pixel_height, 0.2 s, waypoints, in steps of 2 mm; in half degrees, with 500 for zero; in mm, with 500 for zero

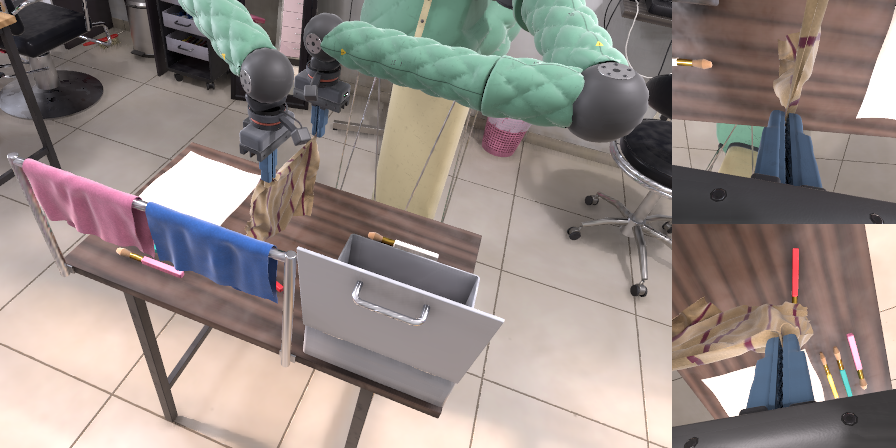R -75 602 754, 1 100 1, -48 1 -88, 2. L 19 602 922, 0 100 -1, -88 0 48, 2. Camera 1653, 7 69 72, 100 -10 0

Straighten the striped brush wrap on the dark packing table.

R263173525499509500501 L320131525501509500502
